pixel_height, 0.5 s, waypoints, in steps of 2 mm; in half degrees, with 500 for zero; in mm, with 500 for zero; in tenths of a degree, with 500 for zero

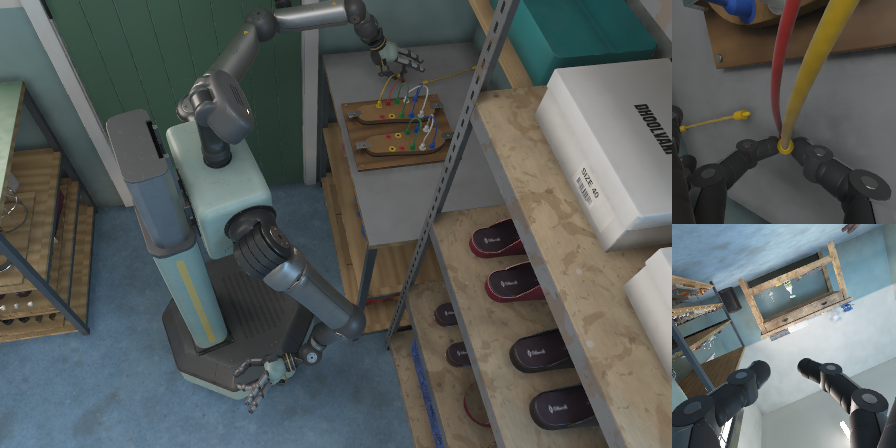R -230 1677 490, -94 7 -34, 30 -30 -90, 22, tips 0 -21 145, 23 103 129, 0 19 147, -23 103 129. L 268 1257 1425, 55 83 2, -83 55 3, 6, tips 0 14 143, 23 -87 141, 0 -10 144, -23 -83 143. Base. Camera 2089, 4 84 54, 100 -4 0

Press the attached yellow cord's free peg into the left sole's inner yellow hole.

R239378206500500500500t500500500i500500500m500500500r500500500 L400062453542564516494t500476487i500506503m500534478r500505502 B500500500
